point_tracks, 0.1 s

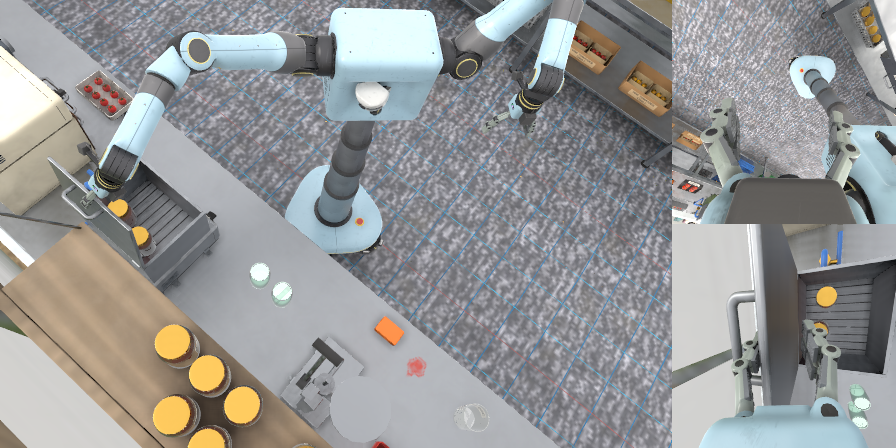R -622 -65 1291, -59 31 75, 55 -53 65, 46. L 489 -270 1442, -13 37 92, -99 4 -16, 104. Camera 1718, 13 -37 -92
0: (106.4, 180.6, 1.201)
1: (84.0, 204.4, 1.270)
2: (106.0, 191.8, 1.313)
10: (523.5, 105.7, 1.332)
11: (483.5, 130.2, 1.433)
12: (523.4, 129.8, 1.452)

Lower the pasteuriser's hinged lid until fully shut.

0: (116.6, 176.2, 1.209)
1: (94.2, 196.6, 1.282)
2: (115.7, 183.6, 1.322)
10: (523.7, 105.5, 1.333)
11: (483.7, 130.0, 1.433)
12: (523.6, 129.7, 1.453)
